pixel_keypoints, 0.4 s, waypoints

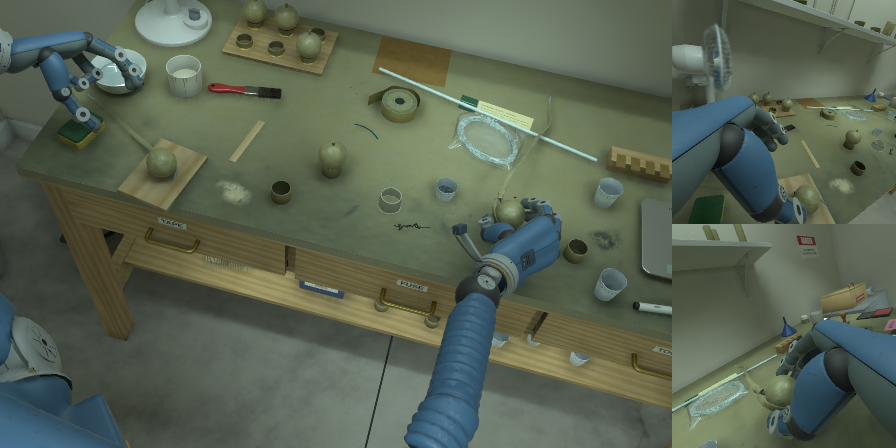R 384 -18 1507, -3 -33 94, 97 -24 -6, 60, tips 26 28 198, 42 114 200, 11 114 199, -19 68 91. L -476 -264 1458, 57 66 48, -45 74 -49, 110, tips 26 -7 198, 42 -142 200, 11 -143 200, -18 -64 106. Camera 1246, 7 -59 -80

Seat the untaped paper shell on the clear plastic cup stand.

R692502483661480484690469484t501510499i499494499m500496499r500500500 L234247500256346499295283501t500500500i500500500m500500500r500500500
